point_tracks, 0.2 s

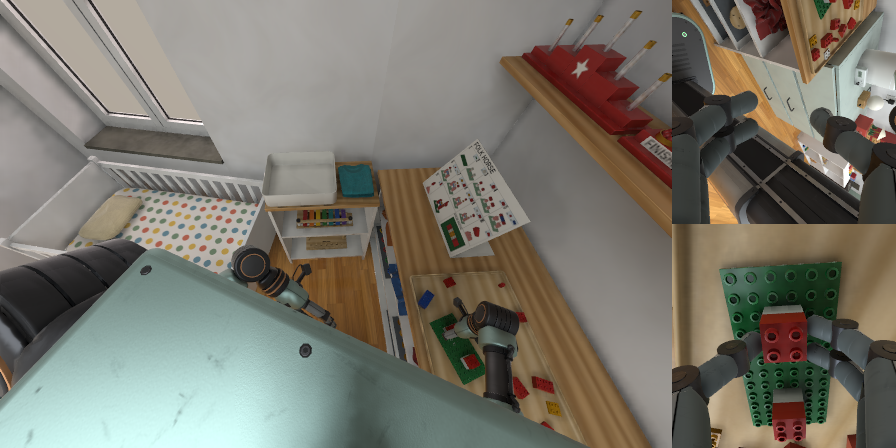R 394 358 746, 2 53 85, 94 -30 17, 31, tips 0 -24 145, 12 24 147, -12 24 146. L -31 240 554, 63 68 37, 62 -14 -77, 39, tips 0 29 146, 12 -28 147, -12 -28 147. Base. Camera 867, 0 -54 -84
0: (471.3, 325.1, 0.645)
1: (446.8, 333.3, 0.742)
2: (459.6, 327.4, 0.751)
3: (0.000, -0.024, 0.145)
4: (0.012, 0.024, 0.147)
5: (-0.012, 0.024, 0.146)
10: (288.2, 292.5, 0.509)
11: (329.7, 322.3, 0.531)
12: (315.9, 317.7, 0.577)
13: (0.000, 0.029, 0.146)
14: (0.012, -0.028, 0.147)
15: (-0.012, -0.028, 0.147)
base: (0.000, 0.000, 0.000)

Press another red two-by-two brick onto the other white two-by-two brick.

0: (472.5, 324.7, 0.639)
1: (446.9, 333.3, 0.735)
2: (461.4, 326.7, 0.745)
3: (0.000, -0.026, 0.145)
4: (0.012, 0.027, 0.147)
5: (-0.012, 0.027, 0.146)
10: (288.1, 292.6, 0.509)
11: (329.6, 322.4, 0.531)
12: (315.9, 317.8, 0.577)
14: (0.012, -0.028, 0.146)
15: (-0.012, -0.028, 0.146)
